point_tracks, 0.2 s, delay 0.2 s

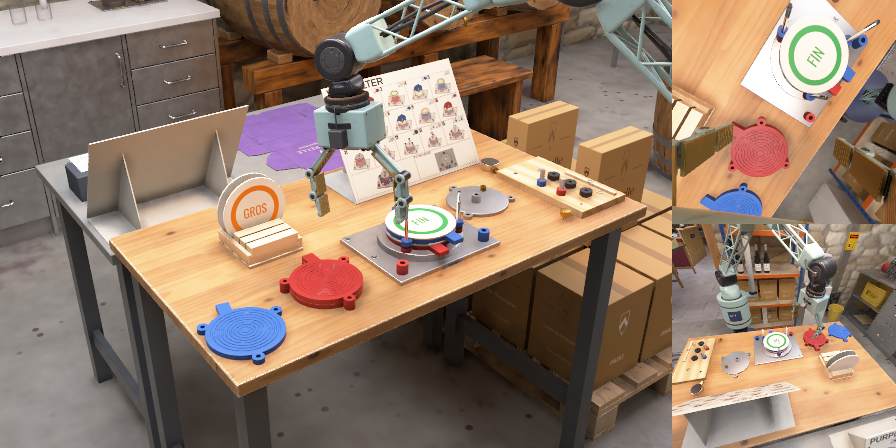R 54 -13 1643, 13 93 36, 85 8 -52, 176. Camera 899, -2 -87 -48
0: (354.1, 162.3, 1.600)
1: (321.8, 213.3, 1.694)
2: (402.7, 220.7, 1.592)

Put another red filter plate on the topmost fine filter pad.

0: (341.3, 180.0, 1.584)
1: (299.5, 235.4, 1.644)
2: (393.0, 231.8, 1.622)
